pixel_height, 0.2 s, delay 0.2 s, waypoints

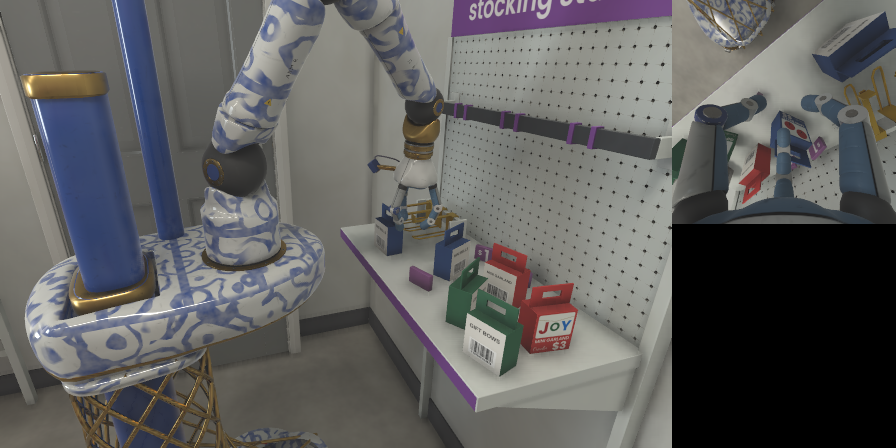R 157 335 837, -5 100 8, 74 -2 67, 46, tips 0 -31 147, 27 15 147, -27 15 147. Base. Camera 461, -1 38 93, 100 2 0

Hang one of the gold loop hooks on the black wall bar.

R425206128497426490501t500500500i501500500m499501500 B500500500
